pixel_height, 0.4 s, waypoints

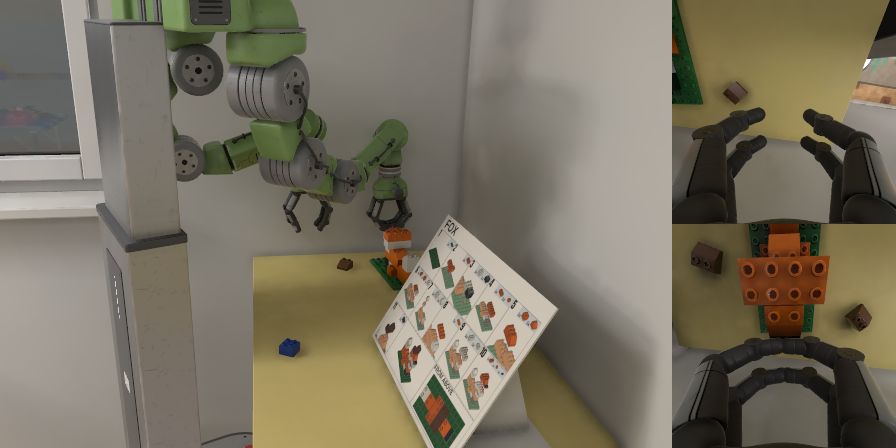R 147 562 1584, 2 100 3, -97 3 -26, 0, tips 19 -6 129, 18 4 129, -18 5 130, -18 -5 130. L -68 530 1522, 0 100 0, -97 0 -25, 41, tips 18 29 147, 18 -29 146, -18 -28 146, -18 29 146. Base. Camera 654, 0 33 94, 100 -1 0

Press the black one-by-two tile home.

R388226097500500500500t500515488i500475480m500474478r500526478 L307224124500500500501t500500500i500500500m500500500r500500500 B500500500
